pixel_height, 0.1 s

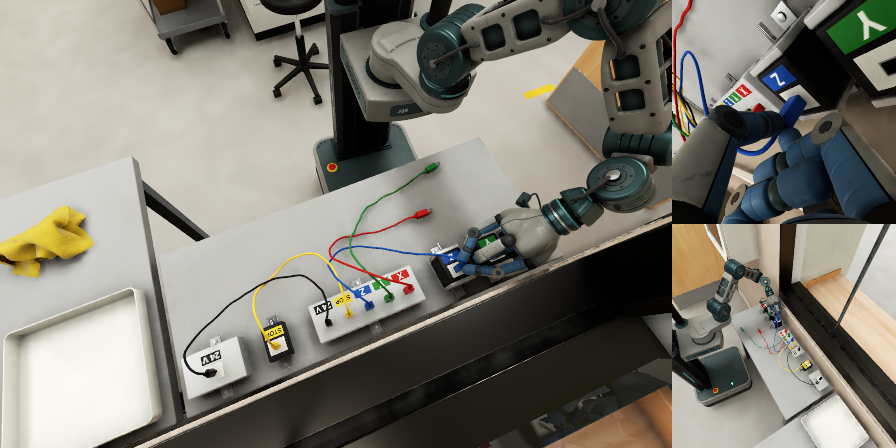R 244 613 163, -64 72 -26, 38 0 -93, 1, tips 0 -14 159, -17 0 122, 0 6 160, 23 0 93. Base. Camera 717, -4 92 38, 100 4 0

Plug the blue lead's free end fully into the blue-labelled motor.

R467264102500500500499t500510497i493500485m500493498r501500505 B500500500
